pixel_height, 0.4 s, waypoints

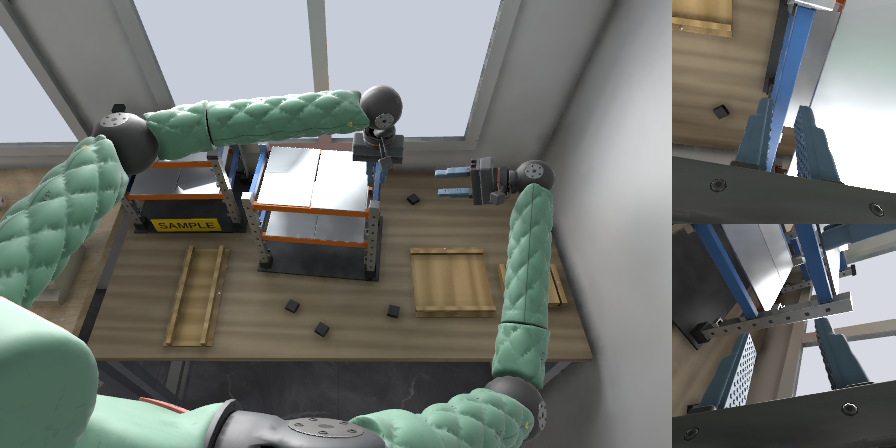R 236 831 726, -94 28 21, -25 -95 18, 50. L 73 794 718, 0 100 0, -99 0 12, 19. Base. Camera 1107, -2 81 59, 100 3 0

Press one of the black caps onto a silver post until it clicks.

R429184206475521458500 L328183346500500500500 B500500500
